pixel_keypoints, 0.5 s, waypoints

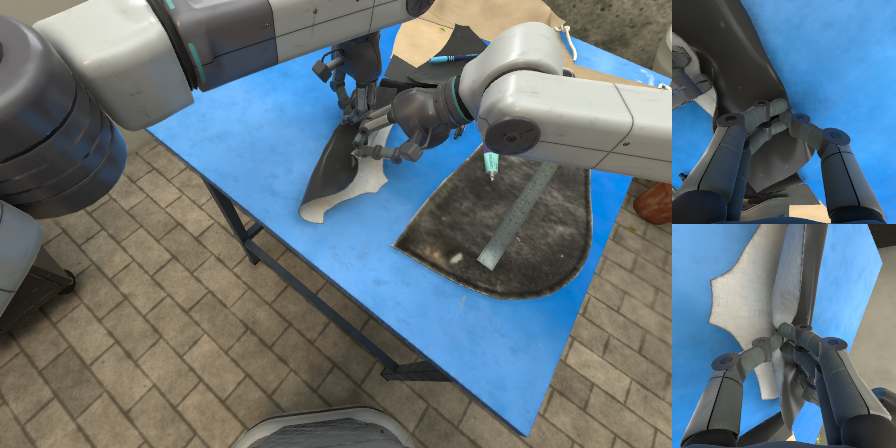R 49 -131 502, -64 14 76, -68 -56 -47, 0, tips 0 -11 146, 12 2 145, -12 2 146. L 25 -206 553, -5 46 88, -65 -69 32, 0, tips 0 3 144, 12 -5 145, -12 -3 146. Camera 411, 5 -46 -89

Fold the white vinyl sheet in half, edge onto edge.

R589339499t500518491i500490495m500487494 L519246515507332514516344511t500485492i500510495m500512495
